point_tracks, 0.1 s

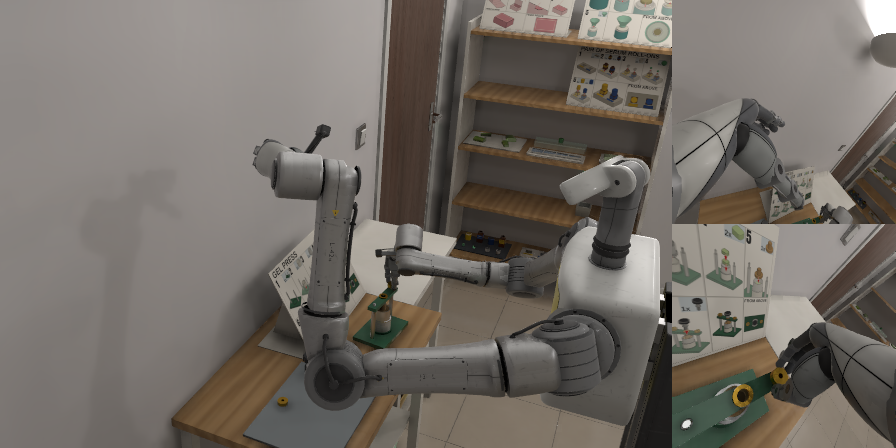R 176 180 2123, -2 90 44, -12 -44 89, 25, tips 15 30 134, 25 71 136, 7 71 136, -11 45 63. L -74 -123 1341, 38 6 92, 85 38 -37, 104, tips 9 10 133, 25 -112 135, 7 -113 135, -11 -113 131. Base. Camera 1252, 3 -90 -44
0: (393.7, 247.0, 2.071)
1: (393.0, 284.8, 2.103)
2: (390.2, 277.4, 2.143)
3: (0.015, 0.030, 0.134)
4: (0.025, 0.071, 0.136)
5: (0.007, 0.071, 0.136)
6: (-0.011, 0.045, 0.063)
10: (268.9, 151.0, 1.230)
11: (324.0, 171.6, 1.318)
12: (271.9, 149.7, 1.364)
13: (0.009, 0.010, 0.133)
14: (0.025, -0.112, 0.135)
15: (0.007, -0.113, 0.135)
16: (-0.011, -0.113, 0.131)
base: (0.000, 0.000, 0.000)

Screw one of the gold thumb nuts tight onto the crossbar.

0: (393.9, 246.7, 2.070)
1: (397.1, 284.5, 2.104)
2: (386.1, 277.1, 2.142)
3: (0.014, 0.025, 0.134)
4: (0.025, 0.077, 0.136)
5: (0.007, 0.077, 0.136)
6: (-0.011, 0.045, 0.065)
10: (268.7, 151.1, 1.231)
11: (323.8, 171.6, 1.319)
12: (271.6, 149.8, 1.365)
base: (0.000, 0.000, 0.001)
